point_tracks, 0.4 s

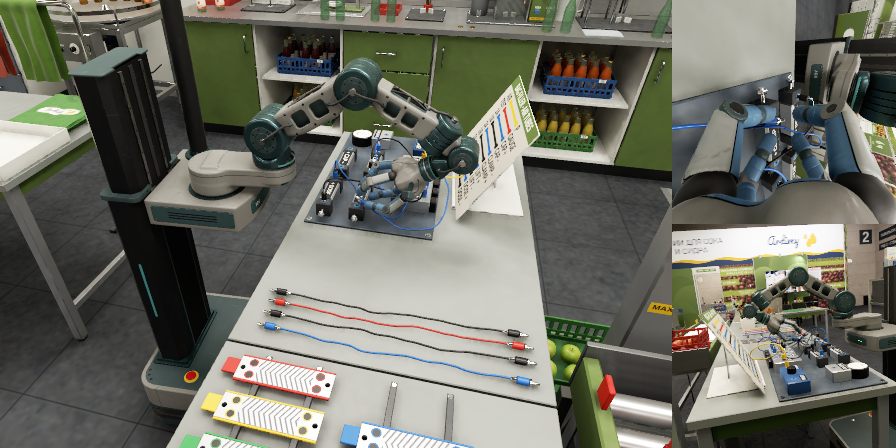R 84 -79 1211, -80 30 51, -17 -94 29, 38, tips 0 -29 158, 29 0 157, 0 28 158, -28 0 157. Base. Camera 1584, -1 -81 -59
0: (408.5, 175.9, 1.149)
1: (369.6, 202.8, 1.203)
2: (365.2, 182.0, 1.219)
3: (0.000, -0.029, 0.158)
4: (0.029, 0.000, 0.157)
5: (0.000, 0.028, 0.158)
6: (-0.028, 0.000, 0.157)
base: (0.000, 0.000, 0.000)

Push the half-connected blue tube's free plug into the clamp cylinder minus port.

0: (407.7, 186.9, 1.163)
1: (367.0, 210.0, 1.214)
2: (364.2, 188.8, 1.230)
5: (0.000, 0.029, 0.158)
6: (-0.029, 0.000, 0.158)
